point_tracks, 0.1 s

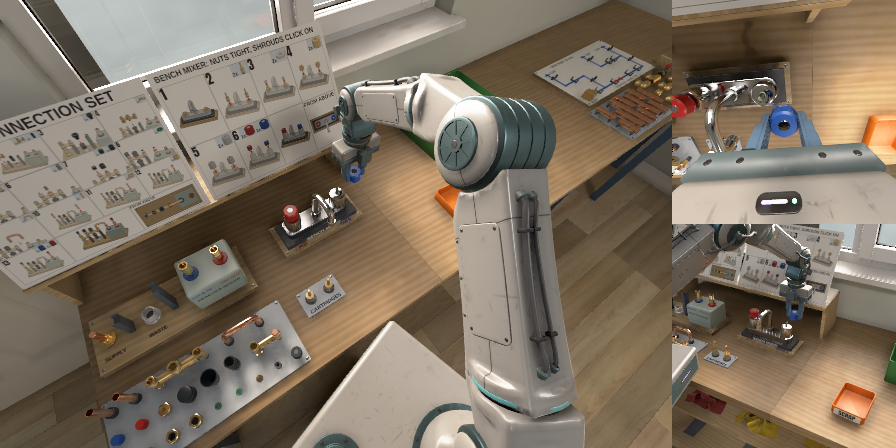R 48 -135 819, -1 53 85, 84 -46 29, 37. Base. Head 41 58. Camera 796, 0 -53 -85
0: (355.7, 138.3, 0.717)
1: (344.0, 176.9, 0.811)
2: (361.5, 168.1, 0.827)
base: (0.000, 0.000, 0.000)
head: (0.718, 1.012)

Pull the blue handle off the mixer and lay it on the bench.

0: (372.2, 147.4, 0.748)
1: (360.5, 182.7, 0.843)
2: (374.2, 175.6, 0.857)
head: (0.716, 1.011)
